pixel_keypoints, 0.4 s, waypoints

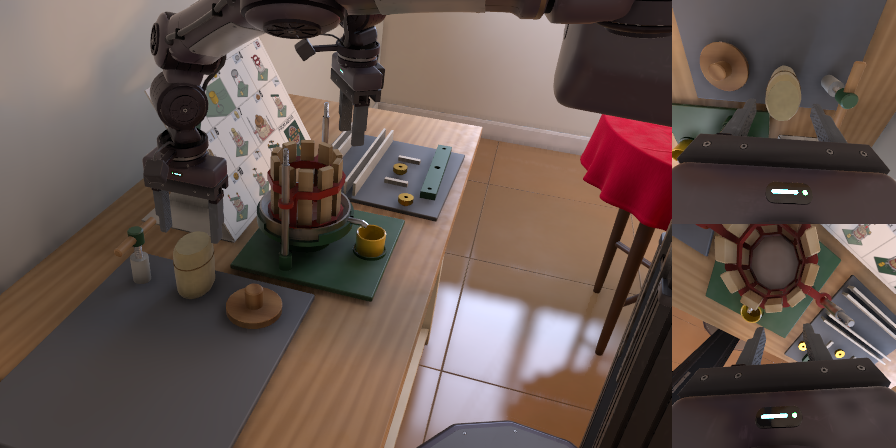R 26 -158 1078, -6 84 55, -33 -53 78, 50. L -220 6 961, -5 83 55, -96 -20 22, 74. Base. Camera 663, 5 -84 -55

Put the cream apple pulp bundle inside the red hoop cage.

R565265610573366611546348596 L350404501329499501383517502 B500500500
